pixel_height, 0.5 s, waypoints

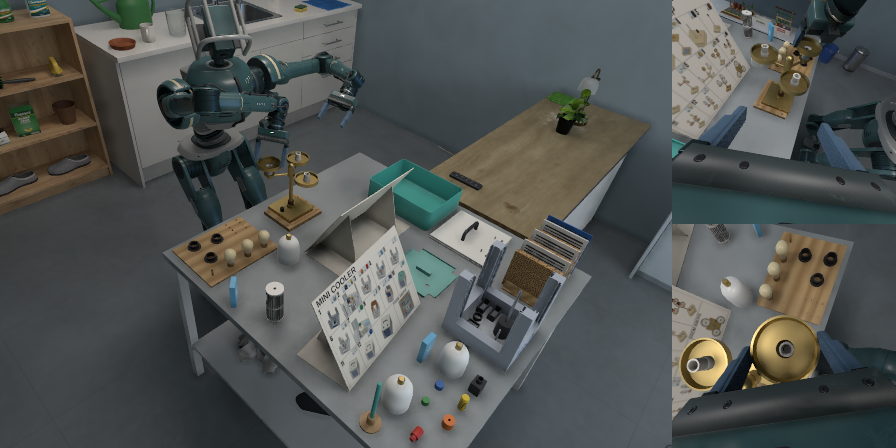R -177 941 1490, -12 87 -49, -98 -1 21, 89. L 48 884 1743, -44 57 -69, -84 0 53, 99. Base. Camera 1193, 5 63 77, 100 -8 0

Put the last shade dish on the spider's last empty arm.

R268162245500500500491 L330119309501500499500 B500500500
